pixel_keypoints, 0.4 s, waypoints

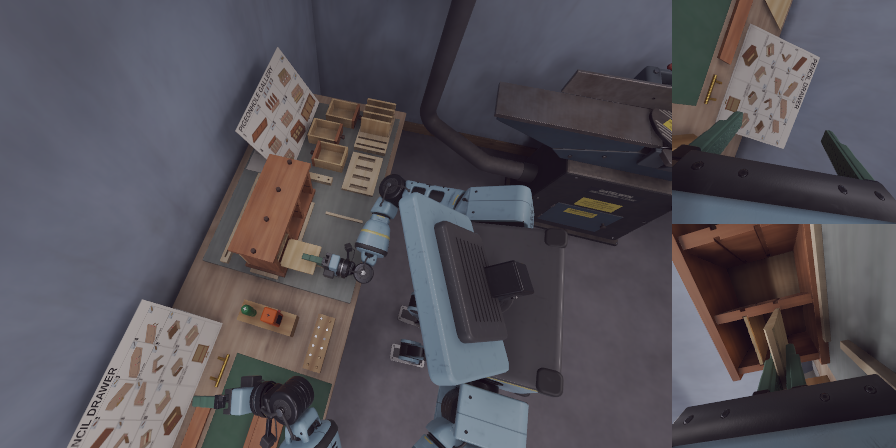R -106 117 1130, -96 -25 14, 4 38 93, 7. L -271 404 751, -87 22 44, -49 -31 -82, 110. Base. Camera 1182, -3 -38 -92

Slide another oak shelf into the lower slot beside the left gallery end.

R484555508452540512453542504 L423758500 B500500500
